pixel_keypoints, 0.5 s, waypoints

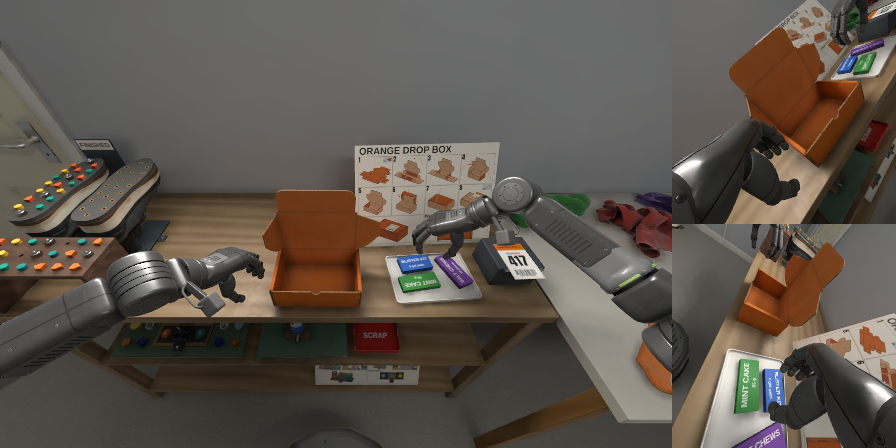R 248 71 652, 0 72 69, -94 -24 24, 48, tips 16 18 124, 21 80 125, 4 82 125, -13 82 121, -27 84 109. L -190 134 568, 14 63 76, -43 73 -53, 45, tips 15 -17 124, 21 -77 126, 4 -77 126, -12 -78 122, -28 -80 109. Base. Head 0 42. Camera 1408, 0 -73 -69

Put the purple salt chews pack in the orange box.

R638502538632546560607554514t500494500i500501500m500499500r500500500 L388546501405607504421573498t500500500i500500500m500500500r500500500l500500500 B500500500
